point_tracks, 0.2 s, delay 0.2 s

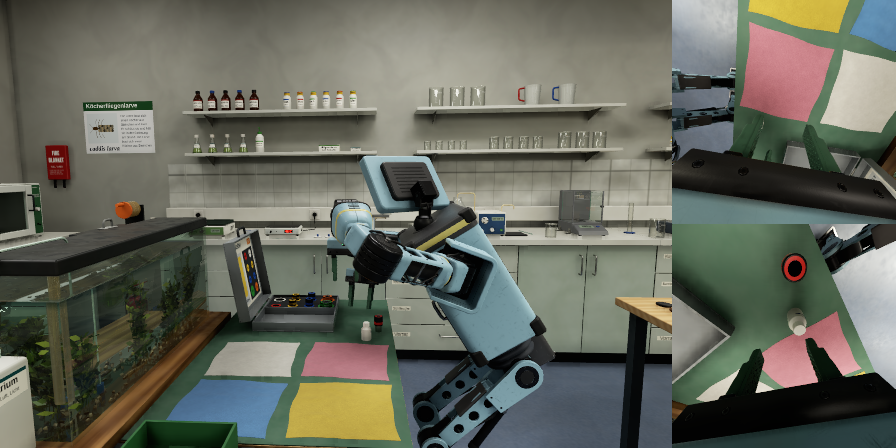R 83 281 1512, -10 99 -10, 88 4 -48, 59. L 30 165 1343, 0 99 12, -100 -1 9, 55. Base. Camera 579, -1 -99 -12
0: (362.1, 268.9, 1.524)
1: (348.7, 301.7, 1.530)
2: (369.2, 304.7, 1.493)
10: (344.9, 238.0, 1.328)
11: (332.7, 275.8, 1.347)
12: (356.9, 276.3, 1.340)
base: (0.000, 0.000, 0.000)

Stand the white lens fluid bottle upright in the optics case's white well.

0: (368.3, 277.7, 1.508)
1: (354.7, 311.2, 1.508)
2: (376.3, 313.9, 1.477)
10: (344.9, 238.3, 1.329)
11: (332.8, 276.1, 1.347)
12: (357.0, 276.6, 1.340)
